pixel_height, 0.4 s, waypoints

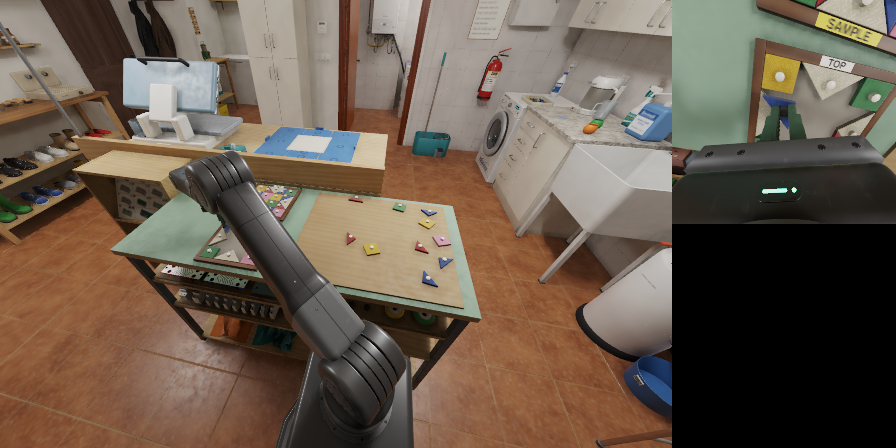R -420 607 682, 1 100 0, 99 -1 11, 12. Base. Head 11 42. Camera 666, 0 67 74, 100 0 0

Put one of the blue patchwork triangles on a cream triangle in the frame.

R226223054501500501489 B500500500
